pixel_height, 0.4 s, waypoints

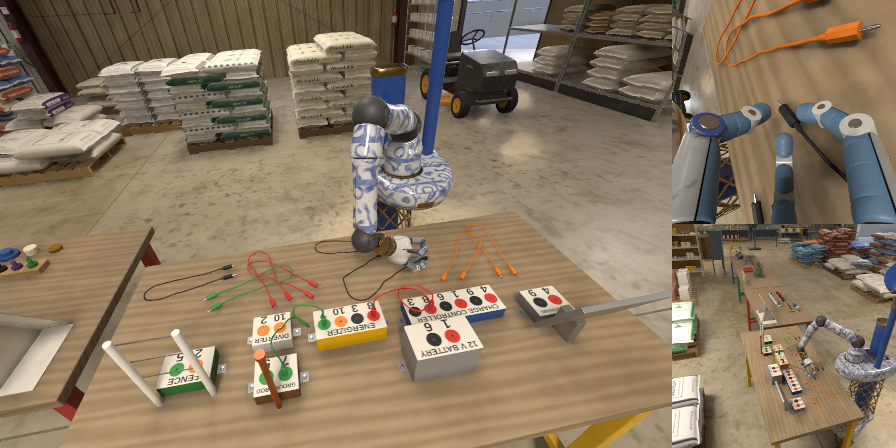R 232 680 721, 73 59 33, -54 81 -25, 28, tips 0 -22 147, 19 11 147, -19 11 147. Base. Camera 714, -3 60 80, 100 6 0

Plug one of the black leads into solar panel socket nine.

R420257016500500500501i500500500m500500500 B500500500
